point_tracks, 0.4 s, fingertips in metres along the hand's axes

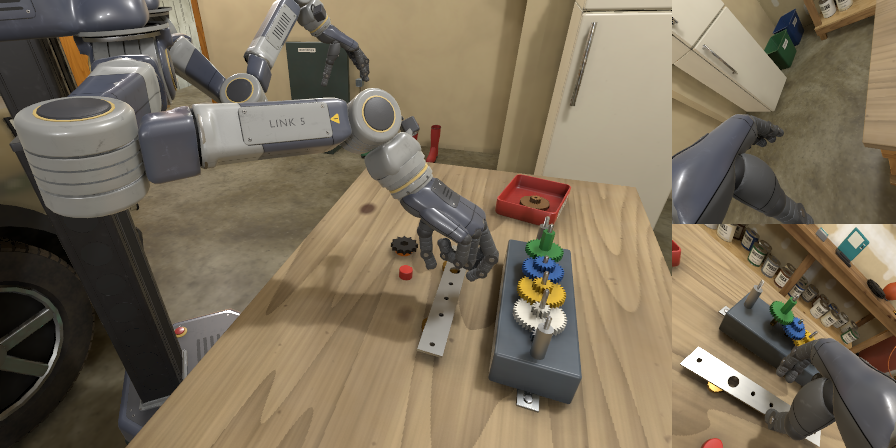R 166 58 569, 9 85 52, 91 14 -38, 42, tips 15 18 125, 24 75 125, 6 75 126, -9 40 66, -21 39 60. L 25 -388 1066, 5 84 54, -95 21 -25, 96, tips 15 12 123, 21 -106 124, 4 -106 125, -13 -107 122, -28 -104 102. Base. Camera 429, -5 -84 -53
0: (456.8, 188.6, 0.506)
1: (429.2, 259.8, 0.580)
2: (473.6, 267.5, 0.557)
3 thumb: (0.015, 0.018, 0.125)
4 index: (0.024, 0.075, 0.125)
5 middle: (0.006, 0.075, 0.126)
6 ring: (-0.009, 0.040, 0.066)
7 little: (-0.021, 0.039, 0.060)
10: (342.7, 28.8, 1.001)
11: (323.6, 80.9, 1.051)
12: (364.3, 75.8, 1.080)
13 thumb: (0.015, 0.012, 0.123)
14 index: (0.021, -0.106, 0.124)
15 middle: (0.004, -0.106, 0.125)
16 ring: (-0.013, -0.107, 0.122)
17 little: (-0.028, -0.104, 0.102)
base: (0.000, 0.000, 0.000)

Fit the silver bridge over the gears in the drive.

0: (454.1, 209.9, 0.524)
1: (427.2, 276.5, 0.598)
2: (470.1, 285.0, 0.574)
3 thumb: (0.015, 0.019, 0.124)
4 index: (0.024, 0.076, 0.125)
5 middle: (0.006, 0.075, 0.125)
10: (342.6, 28.8, 1.001)
11: (323.6, 80.8, 1.051)
12: (364.3, 75.7, 1.080)
